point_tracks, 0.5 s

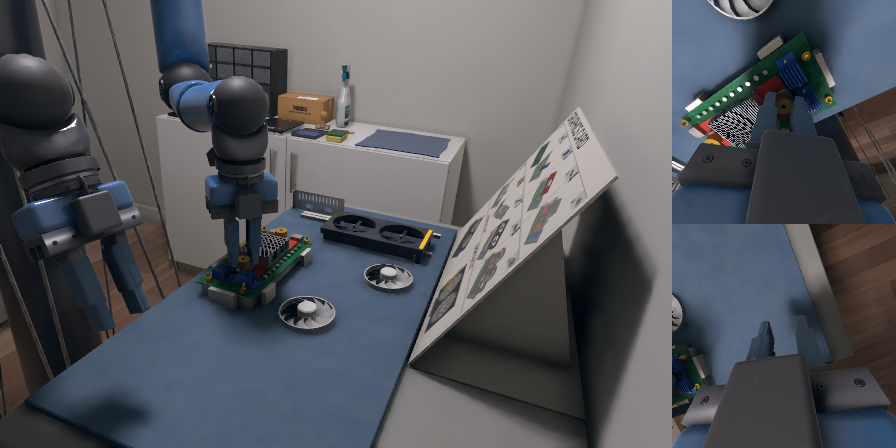R -220 87 473, 33 93 13, -56 30 -77, 28. L -141 47 709, -6 91 40, -91 12 -40, 20. Base. Camera 1253, 6 -91 -41
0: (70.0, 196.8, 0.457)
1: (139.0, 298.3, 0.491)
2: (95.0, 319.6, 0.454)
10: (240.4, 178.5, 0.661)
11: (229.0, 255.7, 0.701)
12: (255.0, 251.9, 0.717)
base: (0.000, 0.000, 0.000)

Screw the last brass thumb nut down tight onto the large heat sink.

0: (70.1, 197.0, 0.457)
1: (139.1, 298.4, 0.491)
2: (95.2, 319.8, 0.454)
10: (240.7, 179.4, 0.661)
11: (234.7, 251.8, 0.716)
12: (249.9, 257.3, 0.703)
